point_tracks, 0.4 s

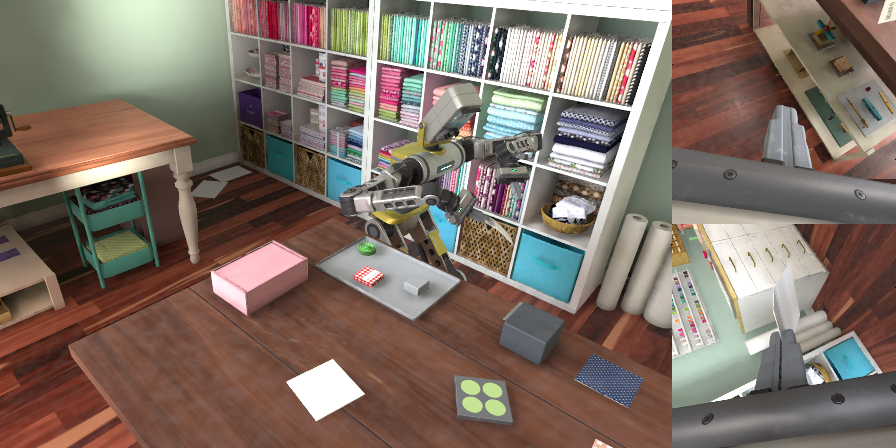R 494 -17 1605, 89 38 24, -45 79 43, 0. L 701 -102 1863, 11 92 -38, -99 6 -14, 0. Base. Camera 962, 2 -87 -49
0: (453.8, 203.7, 1.577)
1: (485.8, 215.5, 1.601)
2: (482.3, 220.2, 1.609)
10: (509.6, 169.1, 1.909)
11: (514.8, 196.6, 1.862)
12: (519.6, 196.3, 1.865)
base: (0.000, 0.000, 0.000)

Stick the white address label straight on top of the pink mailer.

0: (451.6, 195.5, 1.613)
1: (481.2, 206.1, 1.649)
2: (477.7, 211.0, 1.657)
10: (509.6, 169.1, 1.909)
11: (514.7, 196.5, 1.862)
12: (519.7, 196.3, 1.865)
